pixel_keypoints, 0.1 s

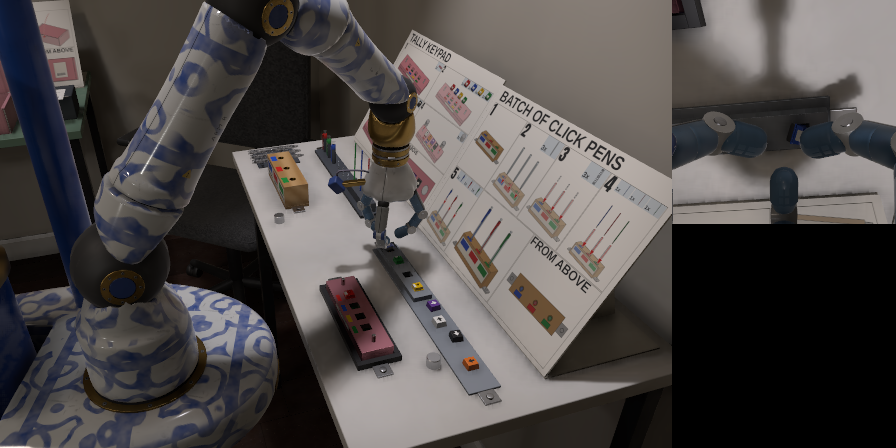R 89 25 1023, 1 86 51, 31 -49 82, 24, tips 0 -20 132, 17 10 132, -17 10 132. Camera 596, -2 -86 -52

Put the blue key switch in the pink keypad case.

R554425511551528508553506513t500500500i500500500m500500500
